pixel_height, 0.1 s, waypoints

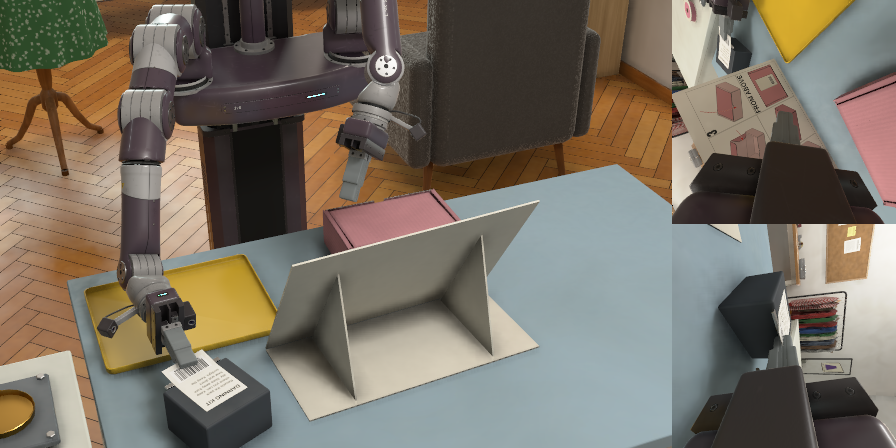R -249 963 1166, 45 16 -88, 12 -99 -12, 0. L 7 835 1458, -28 79 -54, 36 61 70, 0. Base. Camera 1044, -1 52 85, 100 2 0

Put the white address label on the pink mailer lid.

R180355086500501500499 L348193208500499500500 B501499500
